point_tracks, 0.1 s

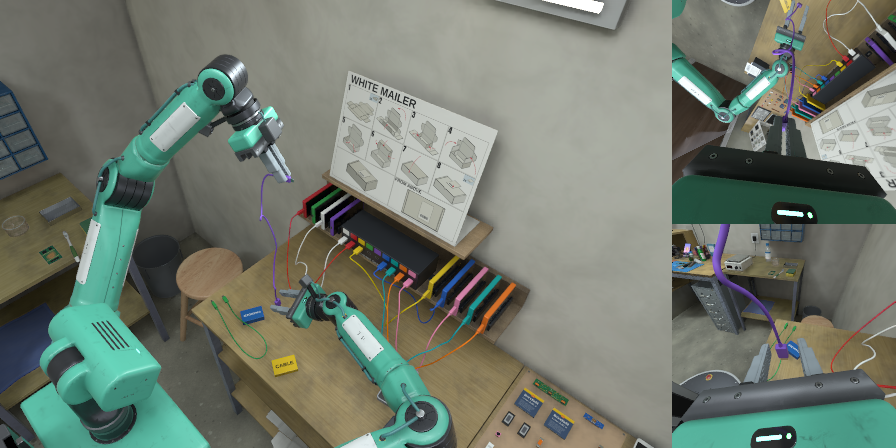R -150 209 1260, -79 -1 62, 42 -74 52, 40. L -107 -99 924, 44 75 49, 36 -65 67, 7. Base. Camera 1256, -1 -72 -69
0: (313.1, 305.3, 1.186)
1: (274.2, 309.3, 1.245)
2: (284.8, 291.1, 1.276)
10: (248.9, 121.7, 0.864)
11: (284.0, 169.4, 0.933)
12: (278.2, 177.2, 0.915)
base: (0.000, 0.000, 0.000)

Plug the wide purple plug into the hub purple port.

0: (312.4, 306.3, 1.184)
1: (273.8, 309.4, 1.244)
2: (284.9, 291.3, 1.275)
10: (248.8, 121.6, 0.865)
11: (283.2, 170.3, 0.930)
12: (278.8, 176.1, 0.917)
